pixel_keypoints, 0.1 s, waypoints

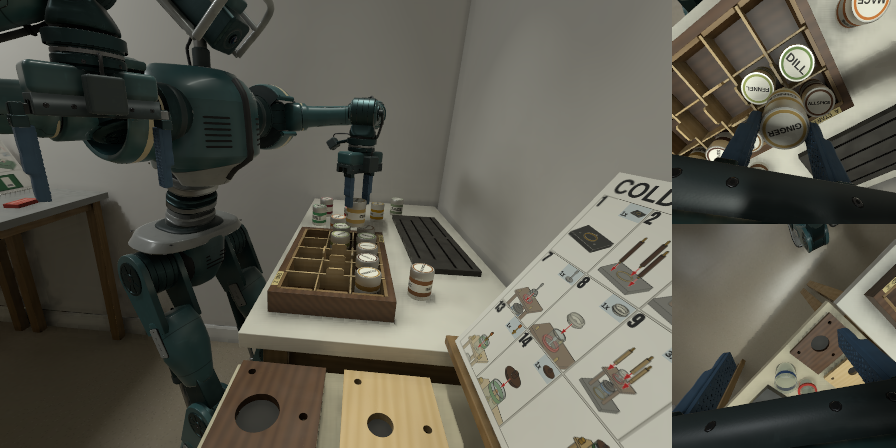R -263 -48 366, -6 95 32, 65 -21 73, 110. L 54 -58 780, -5 95 32, 75 -17 64, 48. Base. Camera 347, 5 -95 -32

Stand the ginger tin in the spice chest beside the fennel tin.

R256269499 L517394442522469441503474445 B500500500
